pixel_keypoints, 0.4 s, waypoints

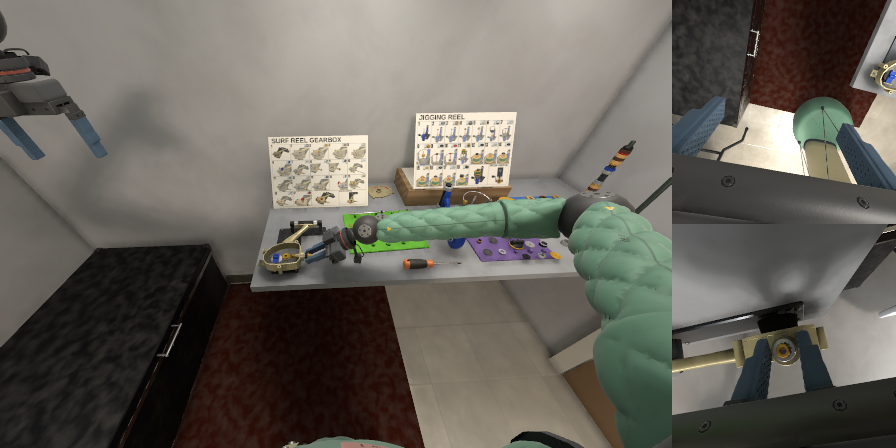R -85 104 752, -86 42 30, 5 66 -75, 27. L -535 -144 457, 0 75 66, 100 -5 5, 110. Base. Head -4 41. Camera 1426, 0 -75 -66

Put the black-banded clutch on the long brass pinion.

R495512465474538500474554500 L176286500 B500500500
